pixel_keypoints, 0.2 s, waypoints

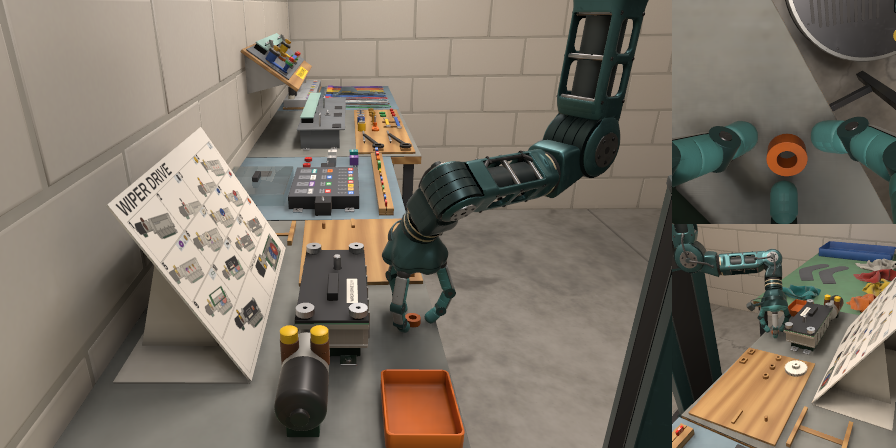R 123 145 836, 2 92 39, 47 34 -81, 40, tips 0 -28 152, 24 14 153, -26 15 152. Base. Camera 1329, -2 -92 -39

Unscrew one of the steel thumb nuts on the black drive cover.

R578527497563613499587642494t500499500m500500500 B500500500
